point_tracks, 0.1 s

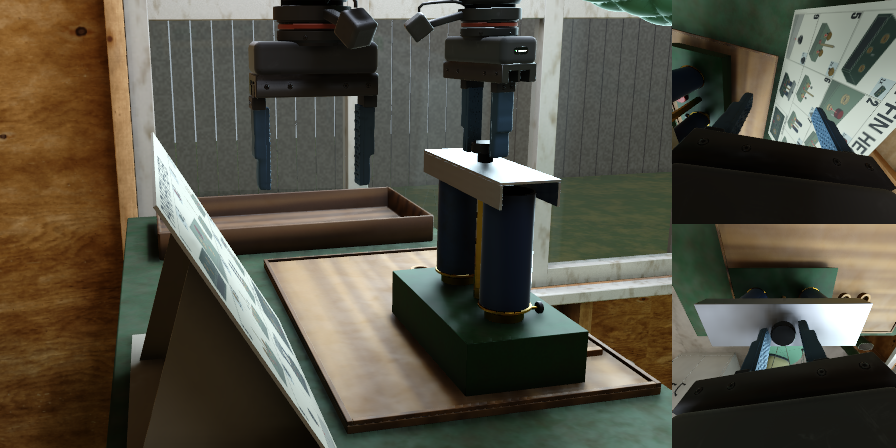R 172 -93 900, 1 97 25, -44 -22 87, 40. L -21 -47 731, 0 97 24, -97 6 -23, 83. Camera 388, -1 -97 -24
0: (487.9, 36.2, 0.870)
1: (500.5, 146.3, 0.874)
2: (468.7, 139.6, 0.926)
10: (311.5, 41.3, 0.702)
11: (258.2, 175.0, 0.719)
12: (365.5, 170.2, 0.743)

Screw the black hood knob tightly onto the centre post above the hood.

0: (488.7, 35.9, 0.869)
1: (509.1, 144.9, 0.882)
2: (461.3, 140.7, 0.917)
10: (311.6, 41.2, 0.702)
11: (258.2, 175.0, 0.719)
12: (365.6, 170.2, 0.742)
